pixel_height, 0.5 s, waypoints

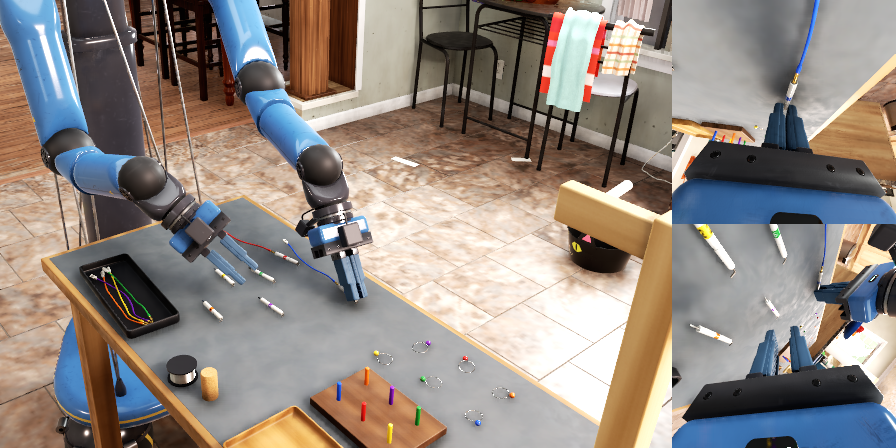R -132 649 1029, 76 60 -25, 64 -62 44, 20. L 53 695 1043, 30 82 -49, 84 2 54, 6. Camera 719, 1 48 88, 100 -3 0

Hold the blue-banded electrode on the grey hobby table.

R284265066510499492500 L357284036486500523494
